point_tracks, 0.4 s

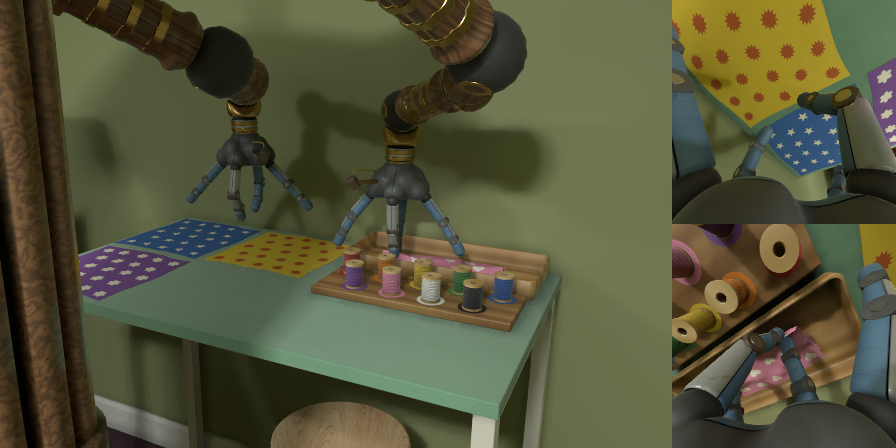R 126 48 1323, -2 97 23, 28 -22 94, 0, tips 0 -12 183, 124 0 173, 0 6 182, -132 0 169. L -205 -35 1472, 1 96 27, -27 26 -93, 59, tips 0 39 179, 146 0 158, 0 -40 179, -146 0 158. Base. Camera 1232, 0 -96 -27
0: (397.3, 189.5, 1.295)
1: (393.9, 247.0, 1.314)
2: (395.7, 244.6, 1.332)
3: (0.000, -0.012, 0.183)
4: (0.124, 0.000, 0.173)
5: (0.000, 0.006, 0.182)
6: (-0.132, 0.000, 0.169)
10: (245.1, 157.2, 1.439)
11: (240.5, 212.3, 1.435)
12: (254.1, 204.1, 1.509)
13: (0.000, 0.039, 0.179)
14: (0.146, 0.000, 0.158)
15: (0.000, -0.040, 0.179)
16: (-0.146, 0.000, 0.158)
base: (0.000, 0.000, 0.000)

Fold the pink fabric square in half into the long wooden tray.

0: (395.9, 186.7, 1.284)
1: (393.1, 244.3, 1.307)
2: (394.9, 241.6, 1.325)
3: (0.000, 0.001, 0.176)
4: (0.126, 0.000, 0.172)
5: (0.000, -0.005, 0.177)
6: (-0.125, 0.000, 0.172)
10: (245.1, 157.3, 1.440)
11: (240.4, 212.4, 1.435)
12: (254.0, 204.1, 1.509)
